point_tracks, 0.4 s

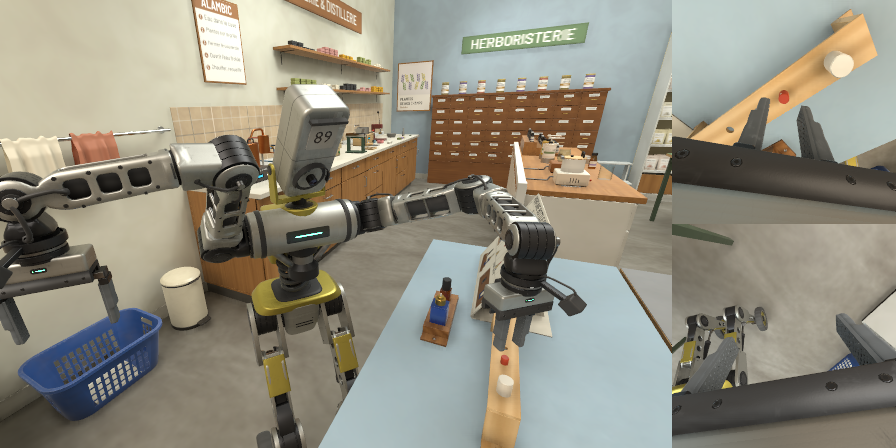R -423 158 501, 3 94 35, -92 16 -35, 110. L 329 222 602, 3 94 35, -97 11 -22, 32. Base. Camera 563, -3 -94 -35
0: (41.6, 254.5, 0.460)
1: (116.0, 312.3, 0.524)
2: (15.8, 334.4, 0.479)
10: (519.3, 285.2, 0.560)
11: (496.3, 342.4, 0.596)
12: (519.6, 337.2, 0.608)
base: (0.000, 0.000, 0.000)

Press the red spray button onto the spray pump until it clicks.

0: (41.5, 254.4, 0.460)
1: (115.9, 312.2, 0.524)
2: (15.8, 334.3, 0.479)
10: (518.2, 288.4, 0.563)
11: (495.6, 345.3, 0.599)
12: (518.9, 340.1, 0.610)
